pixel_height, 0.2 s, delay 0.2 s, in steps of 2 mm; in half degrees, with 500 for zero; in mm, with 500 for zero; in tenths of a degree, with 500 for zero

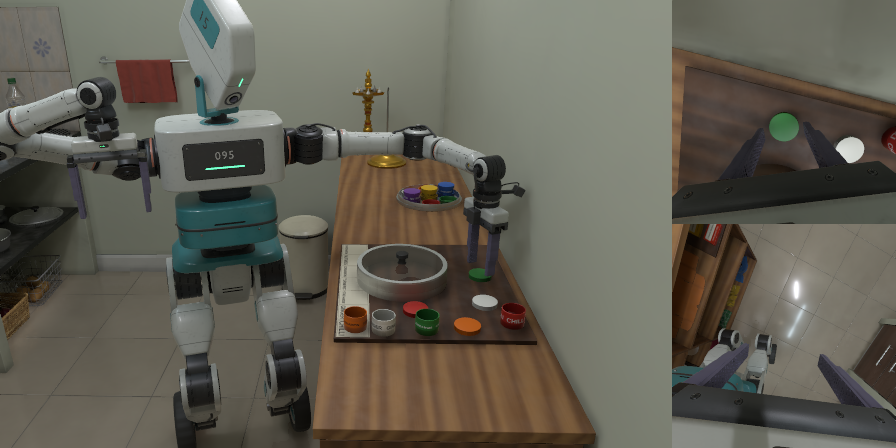R -502 467 1237, 0 100 0, -96 0 -26, 128. L 367 681 1369, 0 100 0, 34 0 -94, 71. Base. Camera 1491, 0 38 92, 100 1 0

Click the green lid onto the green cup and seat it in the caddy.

R115208512 L479271393500500500500 B500500500
